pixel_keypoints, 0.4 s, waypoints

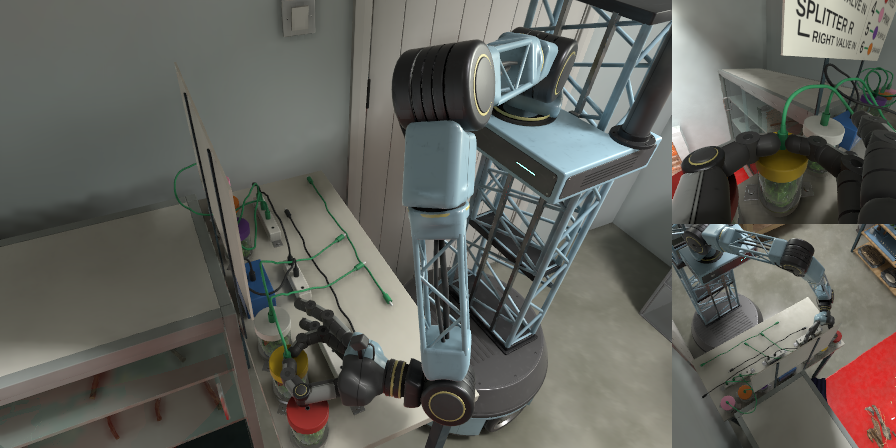R -83 234 819, -95 -11 28, 28 -64 72, 5, tips 0 -17 159, 30 94 176, 0 11 161, -30 95 176. Camera 1678, 1 -74 -67

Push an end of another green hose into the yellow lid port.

R517716500449707497456684504t500495500i500501500m500505500r500500500
